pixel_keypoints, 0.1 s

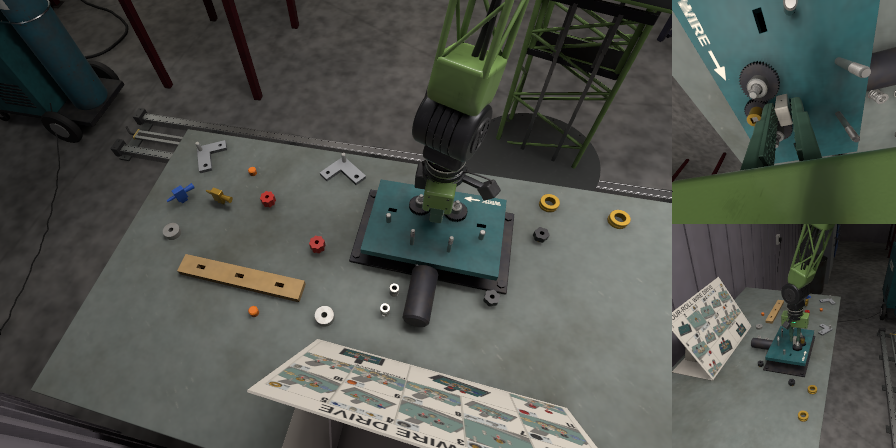R 192 -18 860, 10 53 84, -27 83 -49, 20. Base. Camera 1648, -10 -53 -84

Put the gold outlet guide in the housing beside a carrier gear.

R600408479597456482592481482 B500500500
